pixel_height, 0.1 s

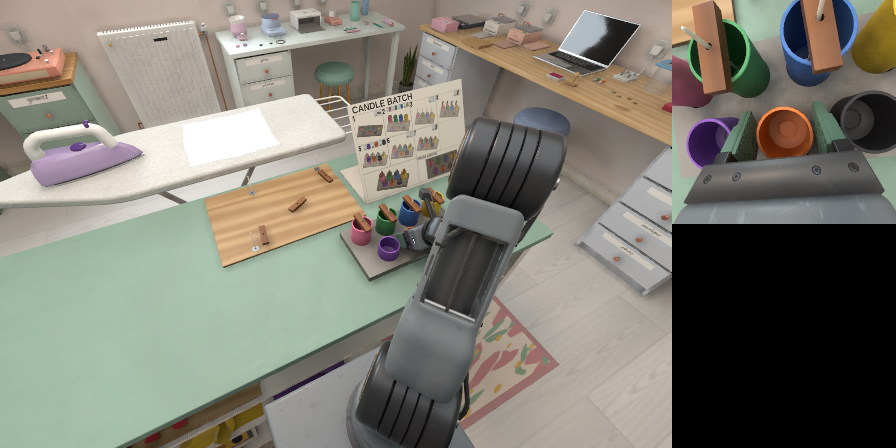R 209 644 536, -28 77 57, 91 1 42, 65. Base. Head -26 48. Camera 687, 0 74 67, 100 0 0

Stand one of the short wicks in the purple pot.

R412232053
